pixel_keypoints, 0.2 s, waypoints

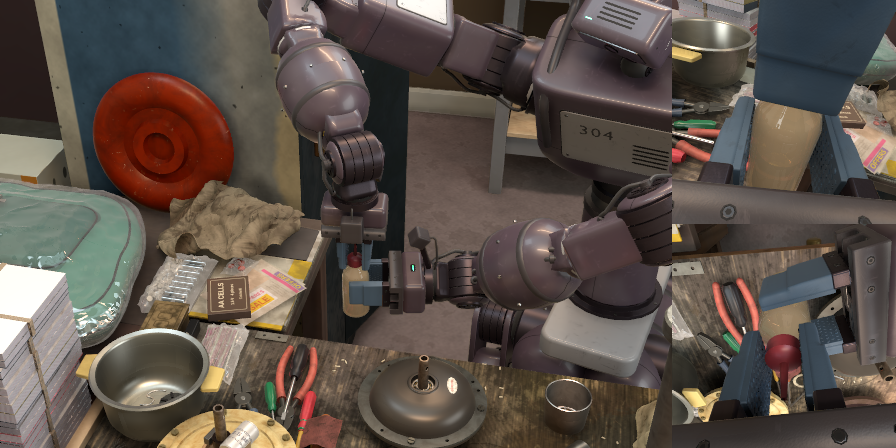R 29 50 1483, 2 83 56, 99 6 -11, 24. L 32 91 1511, -100 1 3, 2 -57 82, 41. Camera 1072, -1 -83 -56

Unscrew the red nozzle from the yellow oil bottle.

R518445499505545497531544501 L596584500520570499520603501
